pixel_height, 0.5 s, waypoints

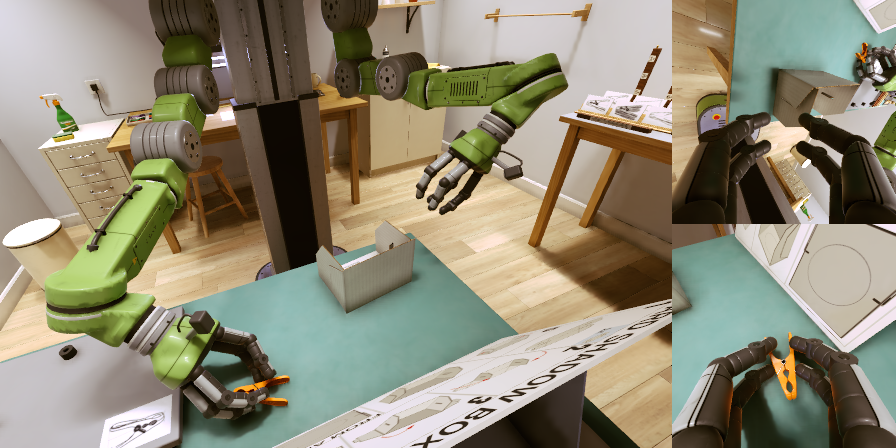R -148 440 240, 73 67 -12, -16 -1 -99, 13, tips 18 -15 147, 18 14 147, -18 20 148, -18 -19 147. L 170 320 531, -61 79 -11, -64 -56 -53, 30, tips 18 23 147, 18 -23 146, -18 -23 147, -18 23 146. Base. Camera 467, -4 56 83, 100 7 0

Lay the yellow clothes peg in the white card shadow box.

R257384025501500500487t500510500i500491499m500498499r500501500 L433200147500500500499i500500500m500500500r500500500 B500500500
